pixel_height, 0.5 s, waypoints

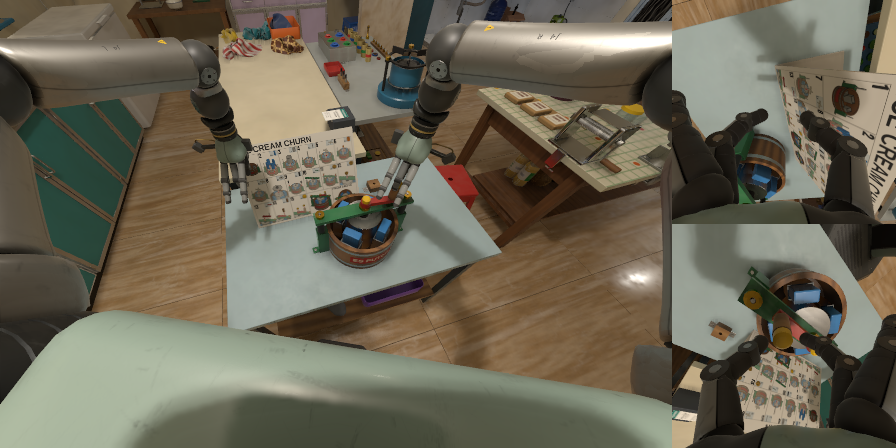R 177 452 450, -12 99 -7, -47 -11 -87, 36, tips 0 -28 145, 23 102 129, 0 26 147, -23 102 129. L -280 493 505, 0 100 -1, -3 1 100, 37, tips 0 28 145, 23 -102 129, 0 -26 146, -23 -102 129. Base. Camera 736, 0 83 56, 100 0 0

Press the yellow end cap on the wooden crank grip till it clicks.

R398180281500500499486t500508500i500501500m500491500r500501500 L244177243500500500501t500500500i500500500m500500500r500501500 B500500500
